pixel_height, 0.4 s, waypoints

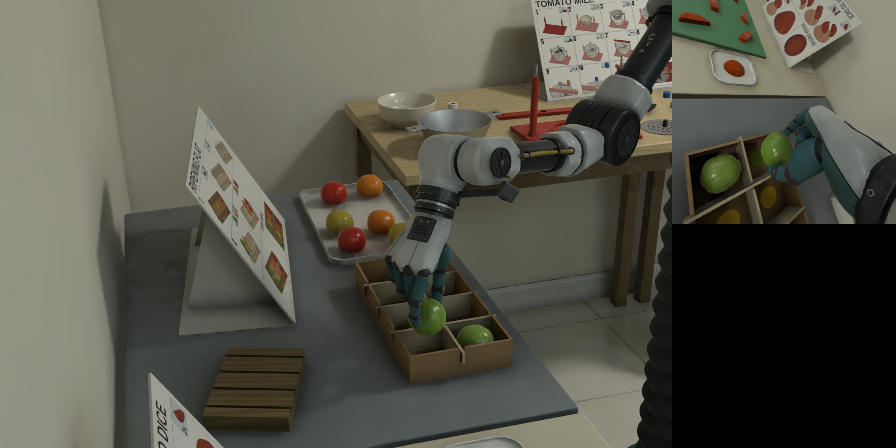R 103 650 1103, 0 100 0, -53 0 -85, 32, tips 15 14 125, 15 78 125, 6 45 63, -10 43 56, -22 42 51. Base. Camera 749, -2 42 91, 100 5 0

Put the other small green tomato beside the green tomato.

R425328065500500500485t500513499i501489499m500500500r499500500l500500500 B500500500
